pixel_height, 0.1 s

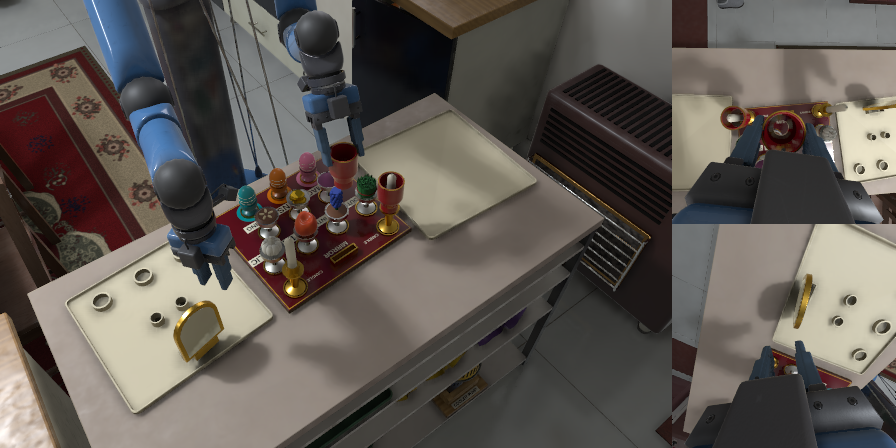R -233 829 572, 7 99 -8, -95 9 31, 32. L -3 740 790, 19 88 -43, -92 0 -40, 55. Base. Camera 1029, -2 77 64, 100 2 0

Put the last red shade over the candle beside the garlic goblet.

R205285194504516502500 L323166294500500500495 B500500500
